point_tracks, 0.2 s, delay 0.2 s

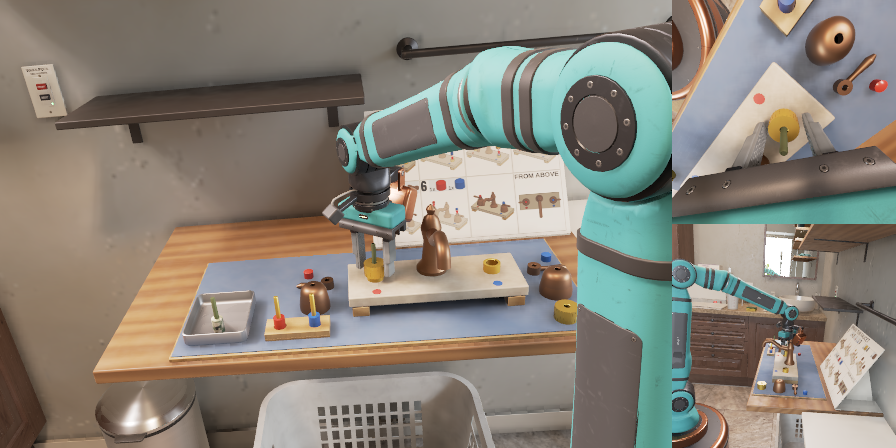R 70 74 1039, 9 90 44, -80 -20 57, 50. Camera 1364, -9 -90 -44
0: (369.8, 203.2, 0.986)
1: (390.4, 268.5, 1.019)
2: (357.9, 259.3, 1.059)

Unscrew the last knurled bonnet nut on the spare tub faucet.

0: (369.7, 203.3, 0.986)
1: (382.5, 265.1, 1.032)
2: (365.3, 262.9, 1.045)
